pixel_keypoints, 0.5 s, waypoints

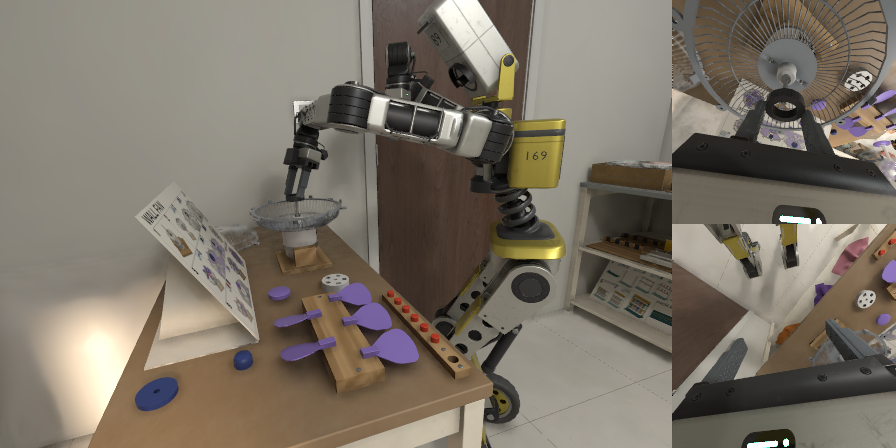R 180 -255 943, 6 96 28, -39 28 -88, 110. L -117 -88 918, -23 97 2, 64 17 -75, 50. Base. Camera 371, -6 -96 -28

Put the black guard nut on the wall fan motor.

R561300499 L468411519466474523453470513 B500500500
